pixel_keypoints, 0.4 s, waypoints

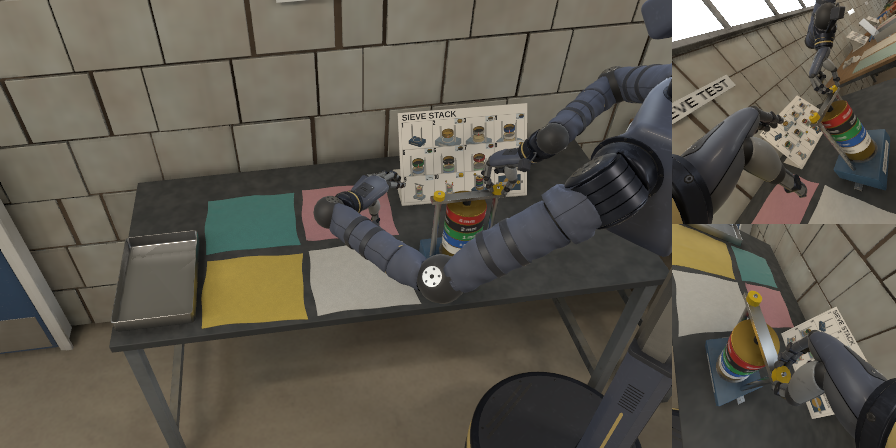R 428 -96 1589, 3 73 69, -78 -41 47, 20, tips 14 26 124, 24 57 125, 7 63 125, -10 43 56, -22 42 51. L 131 -53 1495, 41 29 87, -52 85 -3, 96, tips 15 12 123, 21 -106 124, 4 -106 125, -13 -107 122, -28 -104 102. Base. Camera 1324, -3 -72 -69

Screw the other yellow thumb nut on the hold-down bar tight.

R666391501667450500651440503t500496500i500504500m500504500r500500500l500500500 L534443500539497500563438500i500500500m500500500 B500500500
